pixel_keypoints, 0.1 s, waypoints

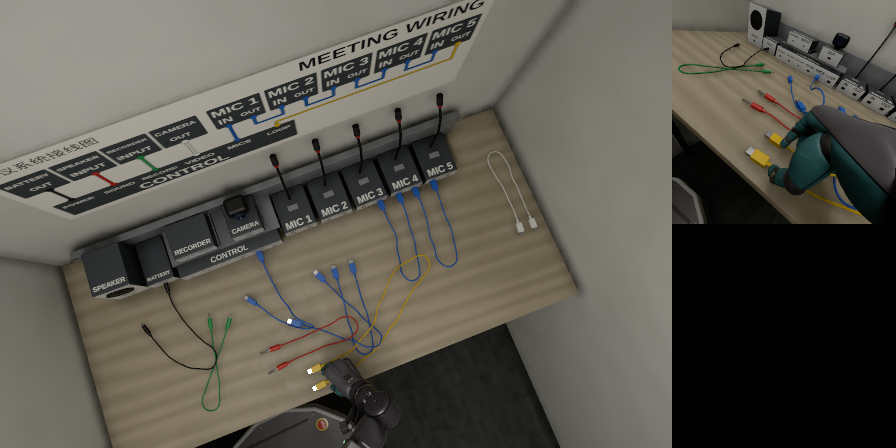R -20 424 1306, -27 37 89, -56 -81 17, 14, tips 15 25 122, 15 70 123, 6 37 87, -9 31 78, -18 32 70. Base. Camera 1404, 0 -18 -98

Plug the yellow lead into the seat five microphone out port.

R503726501493738502488725501t500500500i500500500m500499500r500500500l500500500 B499501500
